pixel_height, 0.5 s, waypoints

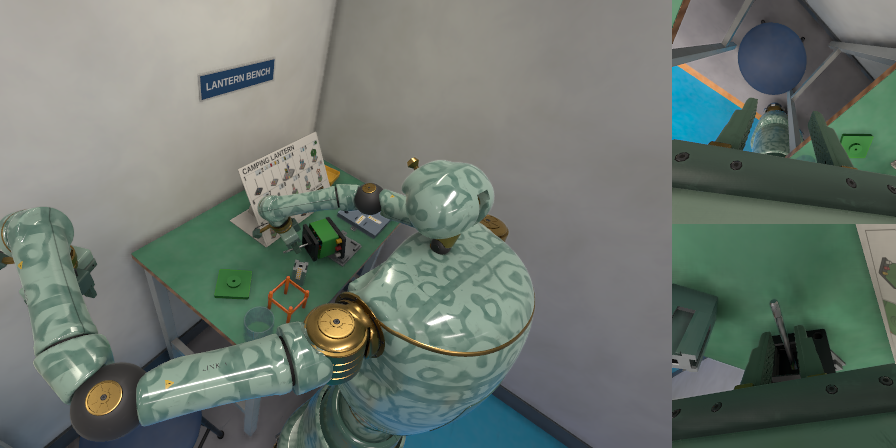R 37 873 795, 42 90 14, -48 9 87, 24. L -382 669 374, 0 100 0, 13 0 99, 58. Base. Camera 923, 14 67 73, 98 -20 0

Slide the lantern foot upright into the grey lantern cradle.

R295246046499501501476 L077306254 B500500500
